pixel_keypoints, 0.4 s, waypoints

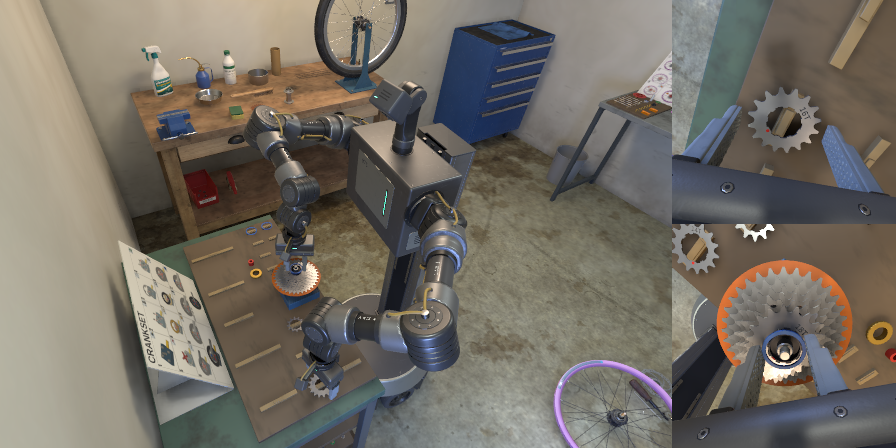R -124 131 1204, -4 73 68, -100 -3 -3, 41. L -38 423 1043, -4 73 68, -66 -53 53, 80. Base. Camera 1905, 4 -73 -68

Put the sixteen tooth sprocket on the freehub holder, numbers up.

R458522503467563502452562503 L486702503476720496494750510 B500500500
